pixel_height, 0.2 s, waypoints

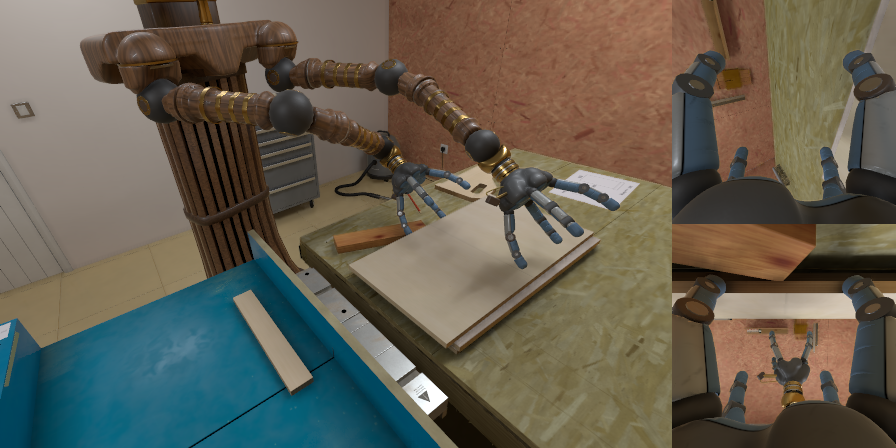R 270 523 913, 50 48 -72, 78 -62 12, 195, tips 0 -109 179, 109 1 179, 0 109 179, -110 0 179. L 487 457 646, 48 53 -70, -80 60 -9, 195, tips 0 110 179, 109 0 179, 0 -110 179, -110 0 179. Camera 629, -4 52 85, 100 7 0

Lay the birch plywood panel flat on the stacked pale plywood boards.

R435208106499500500500t500501500i497501501m500500500r500500500 L563233172t500500500i500500500m500500500r500500500
